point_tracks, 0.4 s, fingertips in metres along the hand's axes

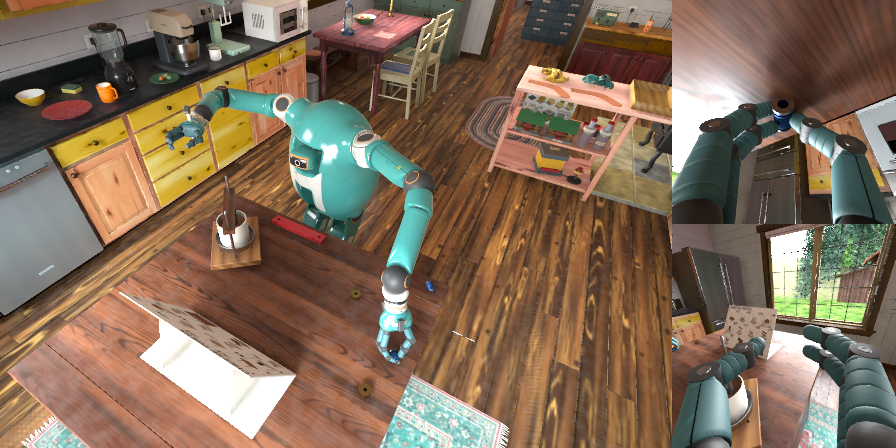R -526 -269 1237, -5 66 -75, -100 -7 0, 40, tips 0 -29 146, 12 28 147, -12 28 147. L 169 367 1031, 5 95 30, 97 -12 20, 12, tips 0 14 145, 12 -17 147, -12 -13 146. Base. Camera 1898, 3 -74 -67
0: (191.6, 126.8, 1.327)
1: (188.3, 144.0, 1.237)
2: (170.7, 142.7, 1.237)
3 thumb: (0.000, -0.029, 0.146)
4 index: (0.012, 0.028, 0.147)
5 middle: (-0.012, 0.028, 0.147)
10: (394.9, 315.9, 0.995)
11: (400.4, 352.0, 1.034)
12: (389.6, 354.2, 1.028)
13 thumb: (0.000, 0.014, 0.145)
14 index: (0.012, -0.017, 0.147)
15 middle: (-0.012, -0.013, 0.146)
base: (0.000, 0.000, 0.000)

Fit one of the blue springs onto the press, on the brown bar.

0: (191.6, 126.8, 1.327)
1: (188.4, 143.9, 1.237)
2: (170.6, 142.6, 1.237)
10: (391.2, 301.1, 0.976)
11: (392.6, 339.9, 1.011)
12: (385.2, 339.8, 1.011)
13 thumb: (0.000, -0.002, 0.138)
14 index: (0.012, -0.002, 0.141)
15 middle: (-0.012, 0.001, 0.140)
